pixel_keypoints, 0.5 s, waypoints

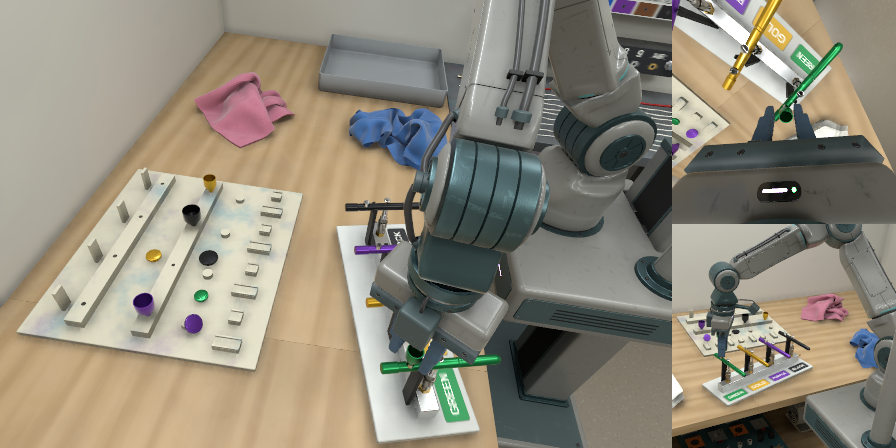R 83 136 462, -9 70 71, 78 49 -39, 27. Base. Camera 1341, 9 -71 -70

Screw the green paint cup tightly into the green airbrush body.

R606586500565674494587700506 B500500500
